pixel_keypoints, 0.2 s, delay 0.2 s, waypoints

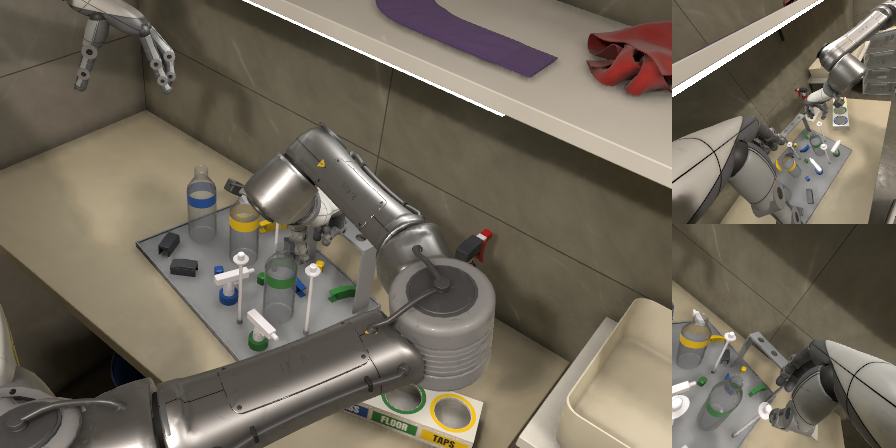R -37 34 1146, -4 71 70, 56 -56 61, 32, tips 15 26 135, 25 75 135, 7 75 135, -11 44 71. L -319 -211 1051, -10 86 50, -95 7 -32, 104, tips 9 10 133, 25 -112 135, 6 -113 135, -11 -113 131. Base. Camera 976, 10 -77 -63

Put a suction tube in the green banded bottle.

R478449500466546499487516501t500500500i500500500m500500500r500499501 L283169499245292500330288499 B500500500
